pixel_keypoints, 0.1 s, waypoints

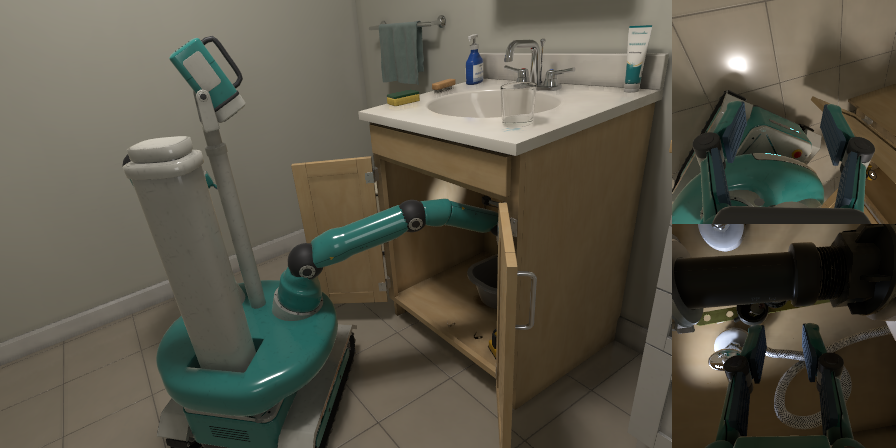R 635 -123 1475, 59 -54 60, -23 -82 -52, 32. L -473 -82 1781, 43 74 52, 84 -53 7, 65. Camera 1185, -14 -89 -43

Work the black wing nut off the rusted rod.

R676470504688455507688429501 L365433500391460500373476500
